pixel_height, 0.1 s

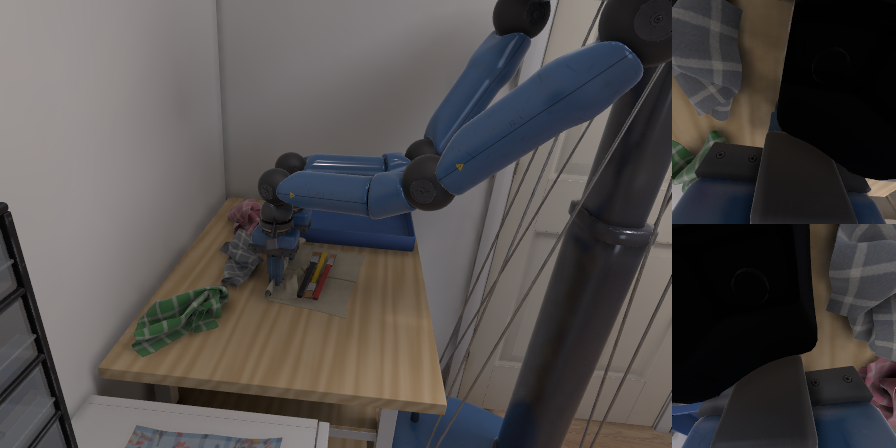R -81 563 965, 0 100 0, -99 0 15, 2. L -101 563 849, 0 100 0, 99 0 -16, 2. Base. Camera 583, 3 44 90, 100 -6 0

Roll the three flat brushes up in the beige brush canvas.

R288252019499500500515 L274277020500500500510 B500500500
